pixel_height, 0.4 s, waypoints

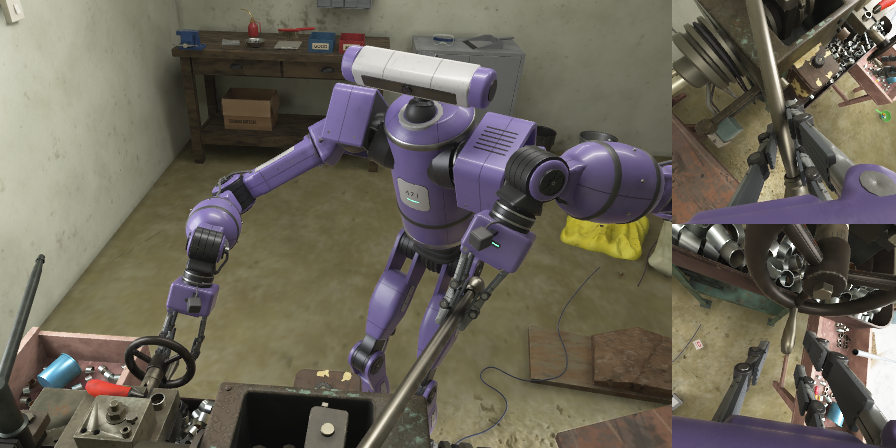R -322 831 778, -25 86 -44, -97 -24 7, 45. L 206 552 616, -37 91 -21, -81 -21 55, 18. Camera 894, 1 53 85, 100 -2 0

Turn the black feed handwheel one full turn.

R177356062500500500500 L458314341501498501483
